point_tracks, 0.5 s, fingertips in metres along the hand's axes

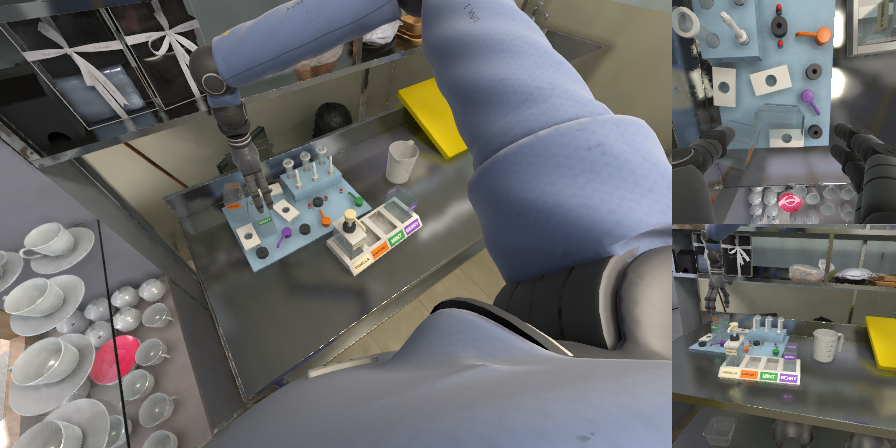R -250 -109 817, 0 59 80, 46 71 -53, 127, tips 0 -75 177, 15 74 178, -15 74 178. Head -24 53. Camera 807, 0 -59 -80
0: (245.7, 158.7, 0.721)
1: (249.7, 174.5, 0.856)
2: (263.5, 204.4, 0.778)
3 thumb: (0.000, -0.075, 0.177)
4 index: (0.015, 0.074, 0.178)
5 middle: (-0.015, 0.074, 0.178)
head: (-0.411, 0.929)

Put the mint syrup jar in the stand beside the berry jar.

0: (245.5, 170.7, 0.755)
1: (249.0, 183.7, 0.890)
2: (262.4, 213.6, 0.813)
3 thumb: (0.000, -0.076, 0.177)
4 index: (0.015, 0.075, 0.178)
5 middle: (-0.015, 0.075, 0.178)
head: (-0.410, 0.928)
